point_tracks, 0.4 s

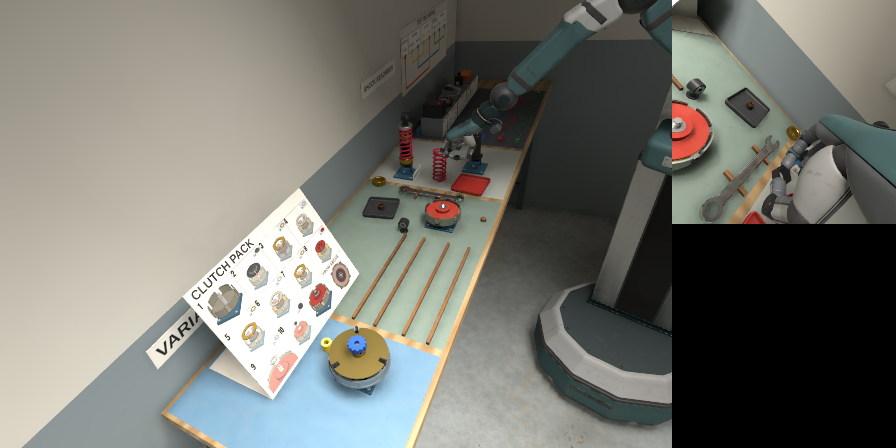R 389 -209 1319, 9 79 60, -93 -14 33, 6, tips 19 31 107, 18 61 109, 7 44 63. Base. Camera 809, -13 -80 -59
0: (458.8, 123.5, 1.247)
1: (459.6, 158.7, 1.315)
2: (451.2, 157.9, 1.324)
3: (0.019, 0.031, 0.107)
4: (0.018, 0.061, 0.109)
5: (0.007, 0.044, 0.063)
base: (0.000, 0.000, 0.000)

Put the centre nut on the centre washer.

0: (449.8, 148.6, 1.207)
1: (449.7, 183.3, 1.278)
2: (443.2, 183.1, 1.282)
3: (0.019, 0.039, 0.103)
4: (0.020, 0.051, 0.104)
base: (0.000, 0.000, -0.001)
